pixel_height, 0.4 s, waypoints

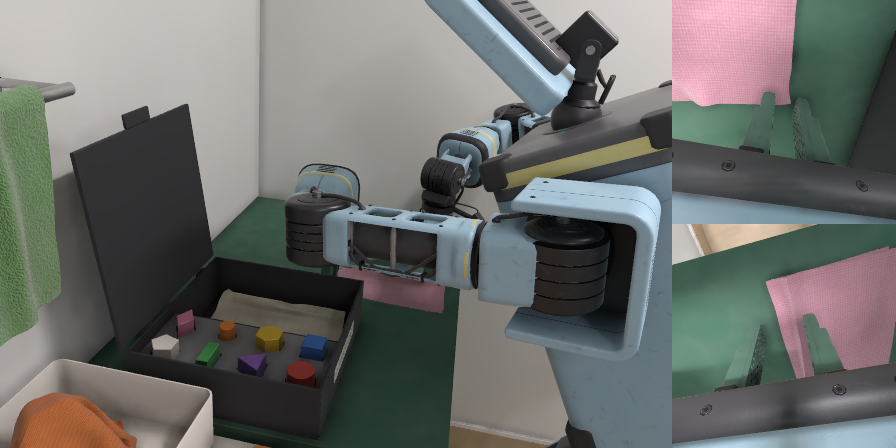R 240 588 1144, -1 100 0, -23 0 -97, 37. L 22 602 1084, -1 100 -1, -40 -1 -92, 19. Base. Camera 629, 2 40 92, 100 -6 0

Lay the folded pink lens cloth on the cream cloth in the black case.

R428267039 L340264043501489499515 B500500500
